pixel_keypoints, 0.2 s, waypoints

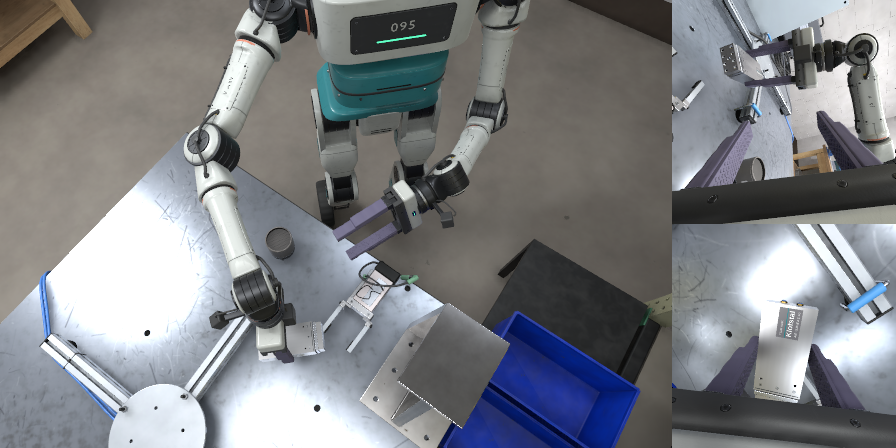R -107 252 954, 11 54 84, -12 -83 55, 67. L 23 42 930, -85 53 1, -29 -45 -85, 90. Camera 1085, -4 -37 -93

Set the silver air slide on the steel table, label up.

R428614470450674470444625469 L557483500501511500515543500
